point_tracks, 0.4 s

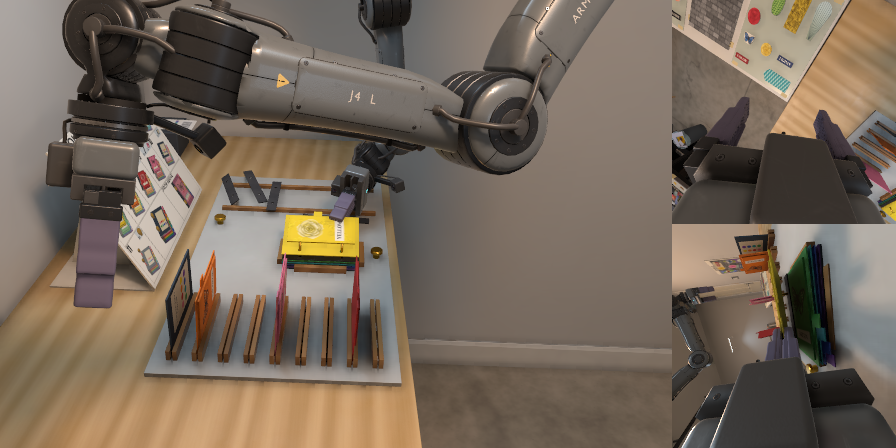R 3 -11 1287, -37 63 -69, -3 73 68, 4. L -212 47 564, -14 98 13, -31 -17 93, 94. Base. Camera 1496, 4 -88 -48
0: (356.7, 182.8, 1.370)
1: (336.6, 213.1, 1.279)
2: (336.2, 221.7, 1.295)
10: (107.9, 140.4, 0.548)
11: (97.8, 261.2, 0.617)
12: (92.7, 293.1, 0.511)
base: (0.000, 0.000, 0.000)

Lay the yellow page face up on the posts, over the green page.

0: (356.8, 183.1, 1.369)
1: (336.9, 209.2, 1.271)
2: (336.1, 226.8, 1.304)
10: (107.9, 140.3, 0.548)
11: (97.7, 261.1, 0.617)
12: (92.6, 293.1, 0.511)
